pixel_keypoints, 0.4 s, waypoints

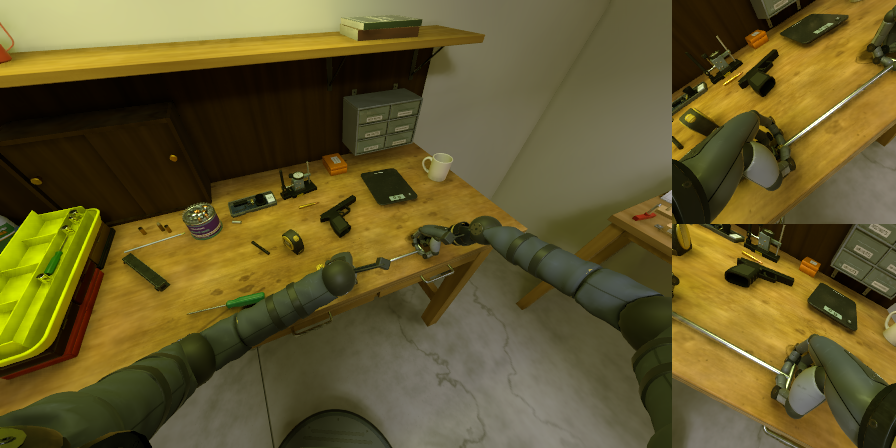R 267 92 773, -24 74 63, -42 -67 62, 0, tips 23 37 106, 19 54 107, 7 44 63, -10 42 56, -22 42 51. L 47 159 707, 24 64 73, 17 71 -68, 0, tips 23 -42 105, 20 -60 108, 6 -45 63, -10 -43 56, -22 -42 51. Head 3 46. Camera 615, 0 -69 -72

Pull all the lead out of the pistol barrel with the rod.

R598503506582548500577538508t500497500i500503500m500500500r500500500l501499501 L506545505515582504514574504t499503500i498497500m500500500r500500500l501500501
